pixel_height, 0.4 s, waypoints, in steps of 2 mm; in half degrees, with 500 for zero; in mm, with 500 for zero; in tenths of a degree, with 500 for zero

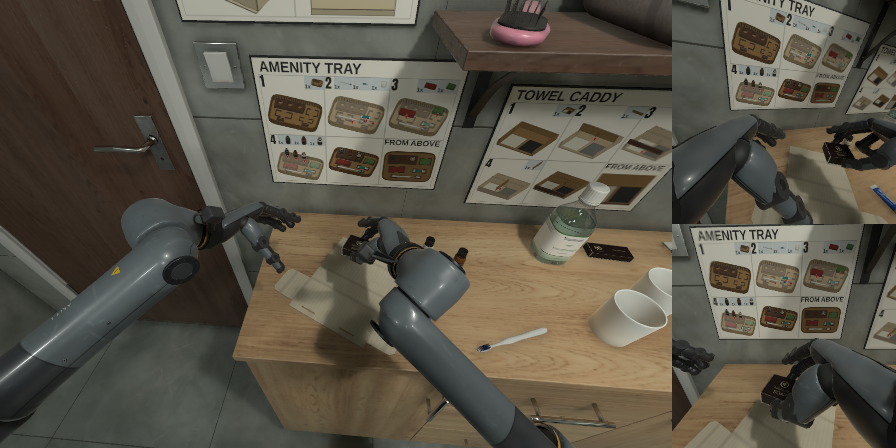R 46 450 383, -55 77 33, 35 -15 92, 49, tips 17 27 123, 29 103 124, 6 82 129, -13 38 59. L -98 427 378, 70 71 -7, -10 -1 -100, 96, tips 17 13 122, 29 -106 123, 6 -107 125, -18 -107 121. Base. Camera 1387, 0 71 71, 100 0 0

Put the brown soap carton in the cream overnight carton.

R323280438500500500485t500502500i500500500m500498500r500500500 L285240480501500500500t500500500i500500500m500500500 B500500499
